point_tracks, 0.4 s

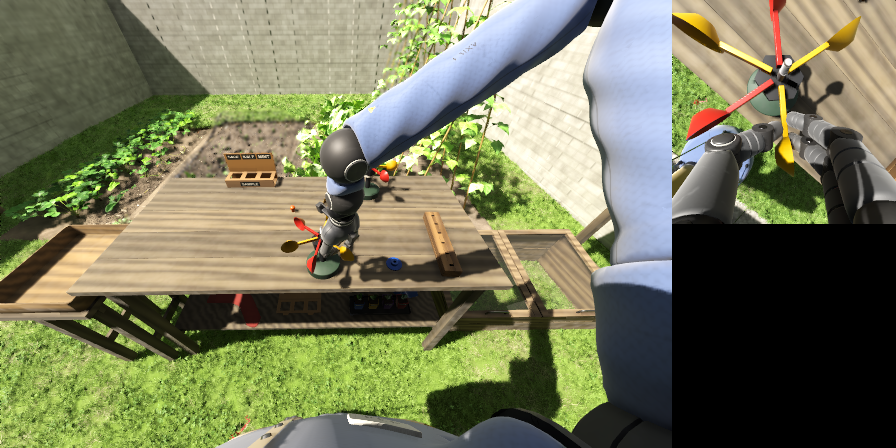R 5 72 686, -5 49 87, 75 -56 36, 0, tips 0 -12 176, 15 12 178, -15 11 178. Base. Camera 1509, 0 -72 -70
0: (339.2, 228.2, 0.581)
1: (334.1, 248.6, 0.682)
2: (339.1, 244.6, 0.689)
3: (0.000, -0.012, 0.176)
4: (0.015, 0.012, 0.178)
5: (-0.015, 0.011, 0.178)
base: (0.000, 0.000, 0.000)

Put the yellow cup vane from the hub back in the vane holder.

0: (339.4, 222.7, 0.567)
1: (334.2, 244.3, 0.667)
2: (339.2, 240.4, 0.675)
3: (0.000, 0.001, 0.170)
4: (0.015, 0.003, 0.174)
5: (-0.015, 0.000, 0.173)
